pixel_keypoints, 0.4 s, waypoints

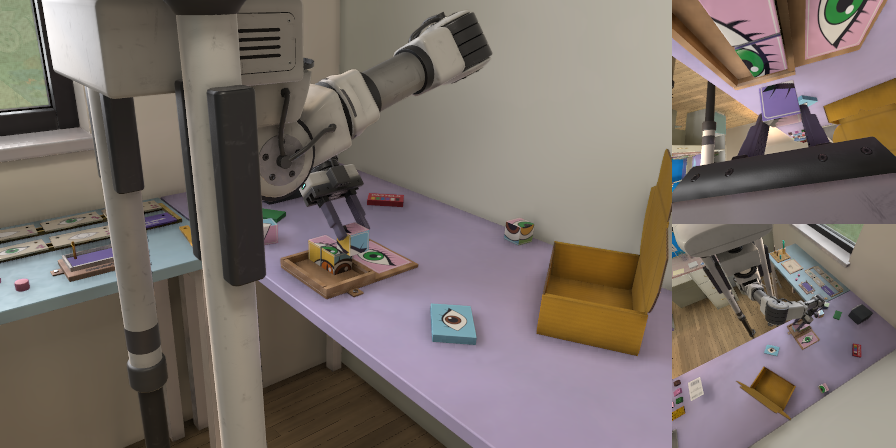R 30 10 1075, 42 88 -24, 81 -24 54, 43. Base. Camera 521, 1 -93 -38

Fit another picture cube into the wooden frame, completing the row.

R489428501503515502527504499
